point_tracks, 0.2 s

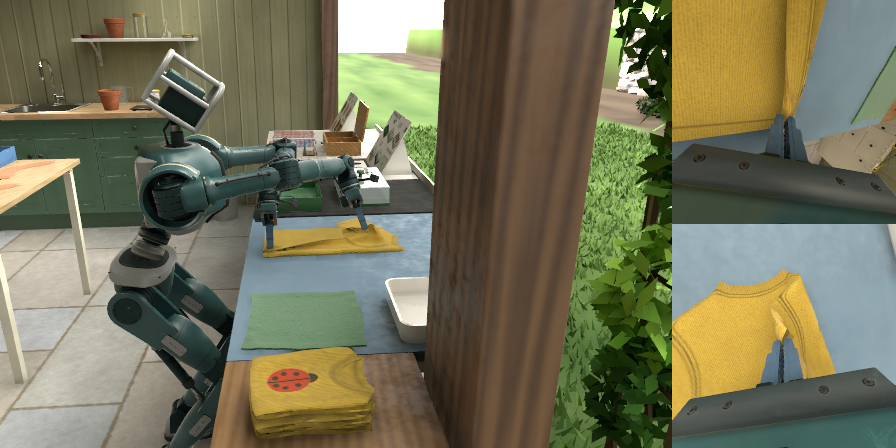R 91 6 1783, 33 94 -7, -6 -5 -100, 4. L -203 65 1704, 6 98 -21, 7 -22 -97, 4. Base. Camera 1454, -1 -94 -33
0: (350.8, 190.0, 1.792)
1: (363.2, 225.1, 1.795)
2: (363.1, 224.7, 1.772)
10: (267.9, 206.4, 1.730)
11: (269.0, 243.5, 1.693)
12: (269.3, 244.9, 1.716)
base: (0.000, 0.000, 0.000)

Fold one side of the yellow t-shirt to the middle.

0: (349.8, 196.4, 1.815)
1: (362.8, 230.8, 1.813)
2: (362.6, 230.4, 1.793)
10: (268.3, 208.3, 1.738)
11: (269.3, 245.0, 1.699)
12: (269.6, 246.4, 1.719)
